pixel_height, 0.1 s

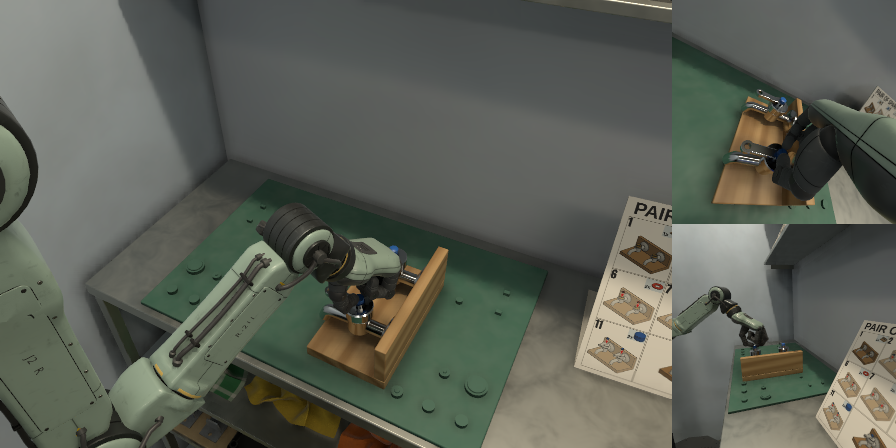R 19 715 613, 0 100 -1, 76 1 65, 1, tips 22 41 129, 24 70 130, 8 54 75, -14 51 67. Base. Camera 841, -2 66 75, 100 3 0

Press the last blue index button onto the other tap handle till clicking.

R360299127500500500499t500505498i500495498m500500500r500500500 B500500500
